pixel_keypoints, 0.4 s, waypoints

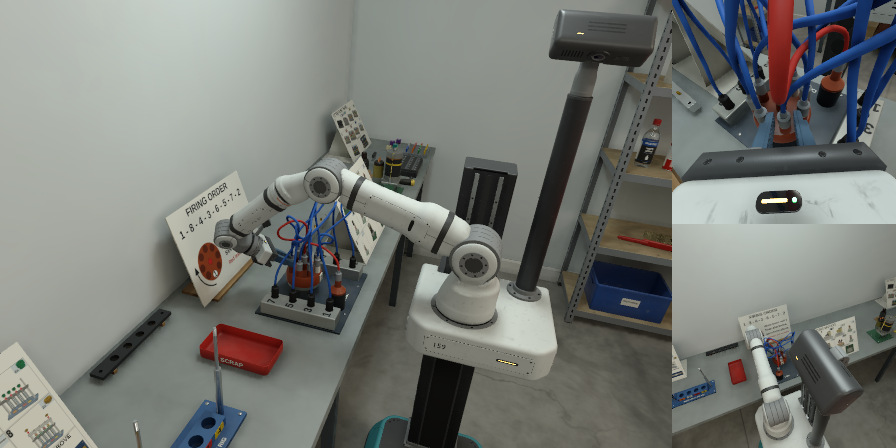R -146 114 1496, 76 38 53, 35 45 -82, 26. Base. Camera 1716, 6 -89 -45

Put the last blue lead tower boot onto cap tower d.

R416529493447545494451556493
